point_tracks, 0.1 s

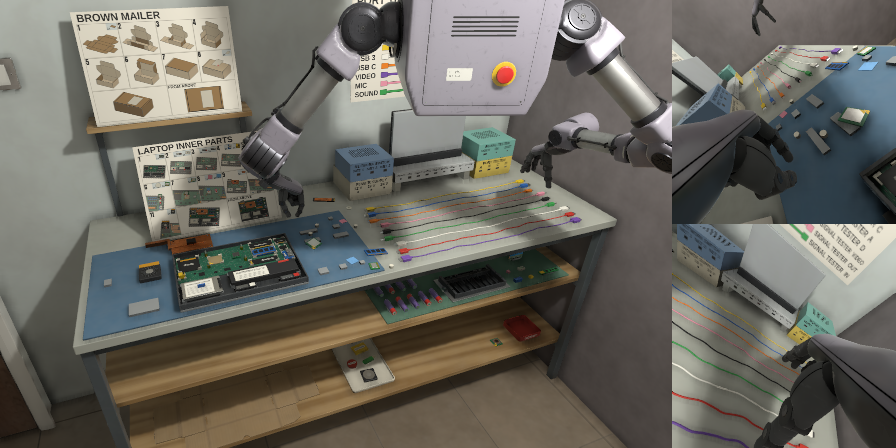R 637 -150 1497, 0 86 52, -27 -50 82, 96, tips 15 -12 123, 26 105 124, 5 106 125, -16 106 122, -40 102 103. L -140 -36 1529, 1 86 51, -95 17 -26, 3, tips 15 -33 124, 22 -60 125, 5 -43 74, -11 -40 66, -27 -38 59. Base. Camera 814, 0 -86 -52
0: (544.6, 139.8, 1.435)
1: (547.5, 183.5, 1.449)
2: (524.8, 168.3, 1.545)
3: (0.015, -0.012, 0.123)
4: (0.026, 0.105, 0.124)
5: (0.005, 0.106, 0.125)
6: (-0.016, 0.106, 0.122)
7: (-0.040, 0.102, 0.103)
10: (289.5, 178.2, 1.468)
11: (288.4, 212.5, 1.526)
12: (295.3, 211.3, 1.532)
13: (0.015, -0.033, 0.124)
14: (0.022, -0.060, 0.125)
15: (0.005, -0.043, 0.074)
16: (-0.011, -0.040, 0.066)
17: (-0.027, -0.038, 0.059)
base: (0.000, 0.000, 0.000)

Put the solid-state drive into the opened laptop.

0: (544.6, 139.8, 1.435)
1: (547.5, 183.5, 1.449)
2: (524.8, 168.2, 1.545)
10: (293.1, 175.5, 1.486)
11: (291.9, 209.5, 1.543)
12: (298.4, 207.9, 1.552)
13: (0.014, -0.033, 0.124)
14: (0.021, -0.060, 0.125)
